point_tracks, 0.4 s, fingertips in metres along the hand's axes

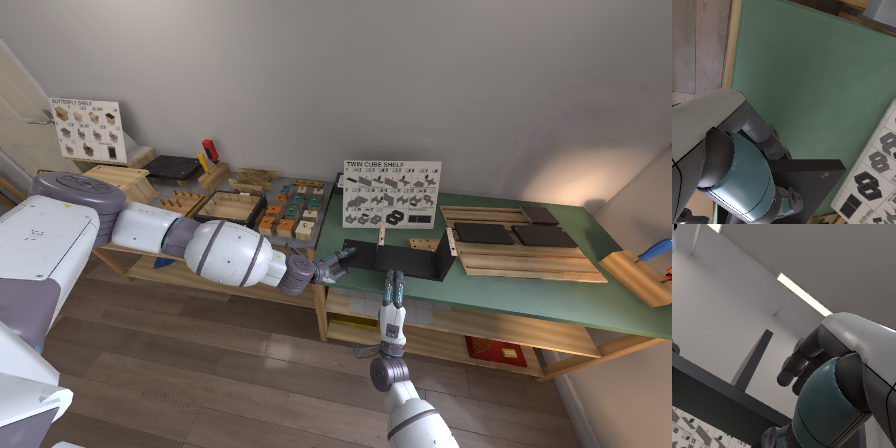R 175 183 707, 22 -69 69, -2 -71 -71, 50, tips 22 23 153, 30 93 155, 6 93 155. L 52 112 793, 79 -43 43, 0 -71 -70, 10, tips 22 -37 155, 30 -67 153, 6 -67 153. Base. Camera 756, 0 -71 -71
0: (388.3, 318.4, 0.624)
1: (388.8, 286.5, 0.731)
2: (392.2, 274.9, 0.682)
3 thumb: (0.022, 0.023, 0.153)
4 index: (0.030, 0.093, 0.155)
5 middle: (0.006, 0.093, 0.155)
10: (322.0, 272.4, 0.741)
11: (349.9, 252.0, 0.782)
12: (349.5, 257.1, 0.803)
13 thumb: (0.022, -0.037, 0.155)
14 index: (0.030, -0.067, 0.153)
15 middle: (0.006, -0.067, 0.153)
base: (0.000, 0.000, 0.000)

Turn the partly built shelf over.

0: (390.6, 304.5, 0.653)
1: (390.9, 274.6, 0.755)
2: (393.5, 265.0, 0.715)
3 thumb: (0.022, 0.030, 0.153)
4 index: (0.030, 0.085, 0.155)
5 middle: (0.006, 0.085, 0.155)
10: (322.2, 272.4, 0.741)
11: (350.0, 252.9, 0.786)
12: (349.7, 256.3, 0.800)
13 thumb: (0.022, -0.055, 0.150)
14 index: (0.030, -0.059, 0.150)
15 middle: (0.006, -0.061, 0.150)
